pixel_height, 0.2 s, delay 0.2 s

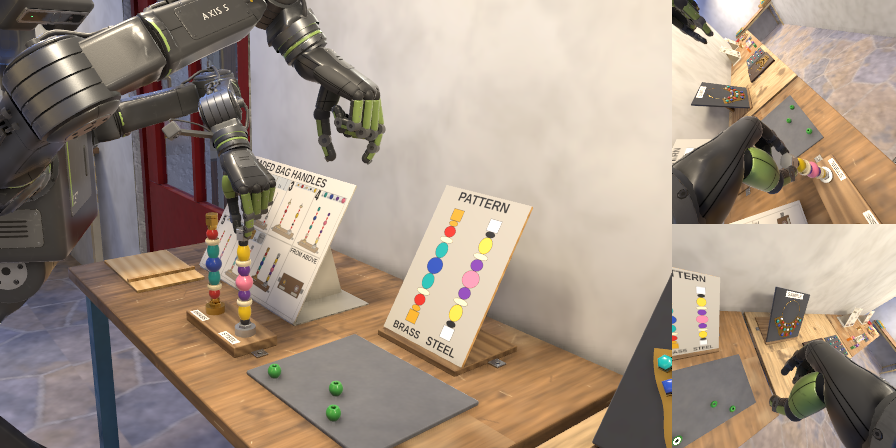R 19 147 864, -1 100 0, 97 1 -24, 20, tips 15 22 125, 15 72 125, 6 43 73, -10 40 66, -21 39 59. L -157 325 1097, 1 100 1, -57 0 82, 8, tips 17 -30 124, 15 -61 125, 7 -45 63, -10 -43 56, -22 -42 50. Base. Camera 547, 0 27 96, 100 -2 0

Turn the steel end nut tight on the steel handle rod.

R348151399500500500500t500500500i500500500m500500500r500500500l500500500 L242228222501577500492t499484495i502512496m500500500r500500500l500500500 B500500500
